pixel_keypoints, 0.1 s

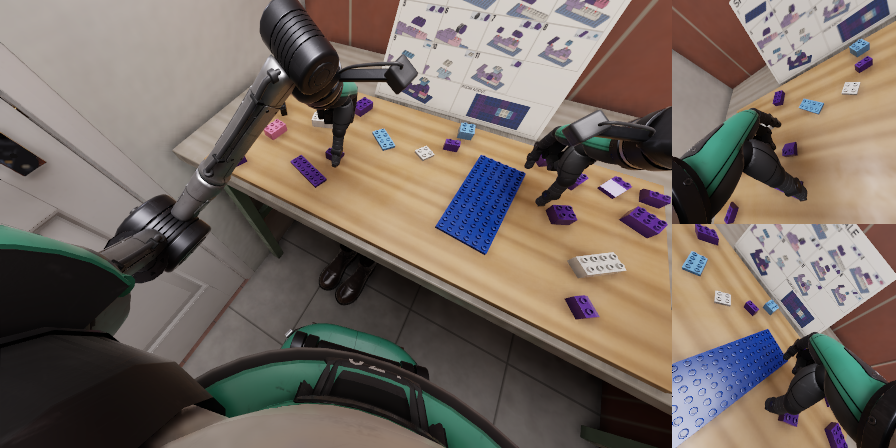R 355 -80 418, 4 49 87, 14 -87 48, 47, tips 15 3 125, 15 86 126, 6 44 74, -10 40 66, -21 39 60. L 14 -163 448, 4 49 87, -25 85 -46, 72, tips 15 12 123, 15 -105 124, 6 -43 74, -10 -40 66, -21 -39 60. Base. Camera 420, -4 -49 -87

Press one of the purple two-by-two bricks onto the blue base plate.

R771315551715423548704389532t500511500i500496500m500500500r500501500l501501500 L505271500500398497512346503t500500500i500500501m500500500r500500501l500500500 B500500500
